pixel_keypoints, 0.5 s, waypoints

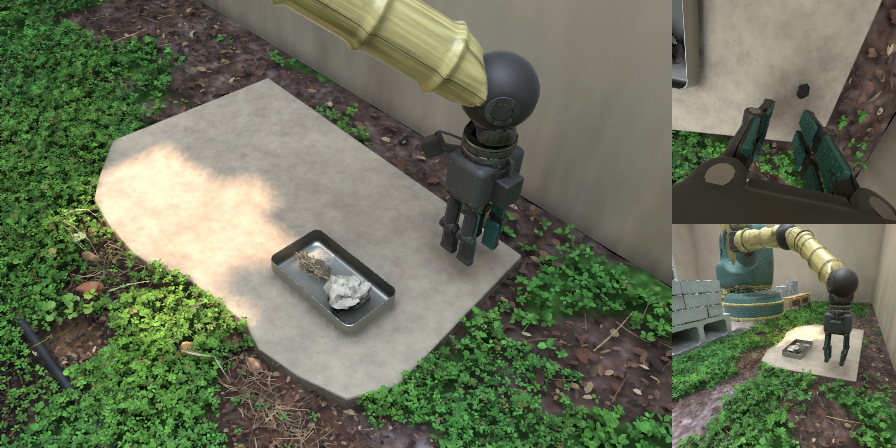R 181 18 925, 0 72 70, 78 -44 45, 36. Camera 721, 1 -72 -69

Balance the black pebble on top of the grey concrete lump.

R628412556601523553631499549
